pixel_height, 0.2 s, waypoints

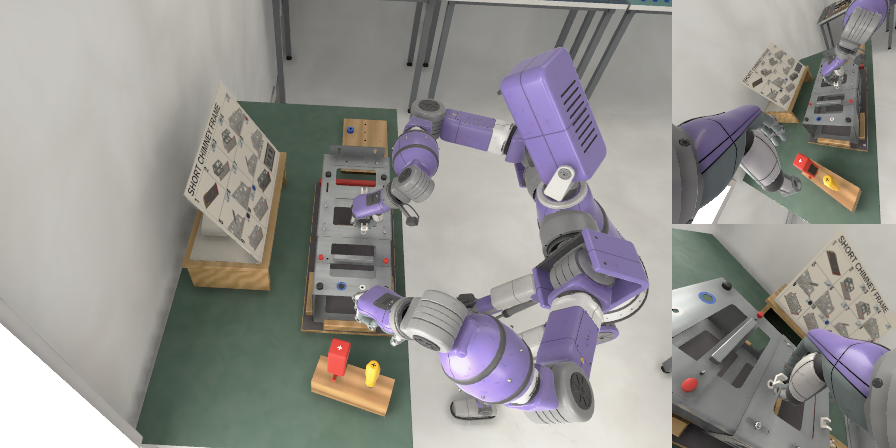R 106 1026 809, 1 98 20, -100 1 5, 4, tips 15 34 124, 15 62 125, 7 45 63, -10 43 56. L 105 818 411, 0 100 0, 64 0 -77, 60, tips 15 -9 124, 24 -84 125, 6 -84 125, -10 -40 66. Base. Camera 1211, 2 78 62, 100 -3 0

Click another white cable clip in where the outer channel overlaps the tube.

R364224185500500500496t500512496i502487496m500500500r500500500 L379324393500500500501t500500500i500500500m500500500r500500500 B500500500
